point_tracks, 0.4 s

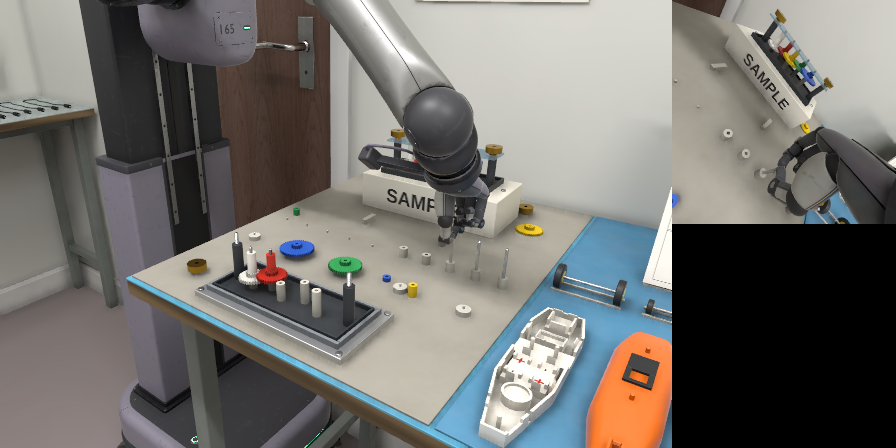R 153 23 690, 0 92 40, 60 -32 73, 0, tips 15 32 90, 16 45 91, 5 36 55, -9 34 50. Base. Camera 342, 0 -92 -40
0: (460.7, 151.5, 0.642)
1: (448.5, 243.3, 0.683)
2: (455.2, 238.1, 0.697)
3: (0.015, 0.032, 0.090)
4: (0.016, 0.045, 0.091)
5: (0.005, 0.036, 0.055)
6: (-0.009, 0.034, 0.050)
base: (0.000, 0.000, 0.000)

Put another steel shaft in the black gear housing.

0: (461.0, 149.4, 0.641)
1: (448.7, 241.5, 0.682)
2: (455.4, 236.3, 0.696)
3: (0.016, 0.036, 0.089)
4: (0.017, 0.042, 0.089)
5: (0.005, 0.037, 0.053)
6: (-0.009, 0.035, 0.048)
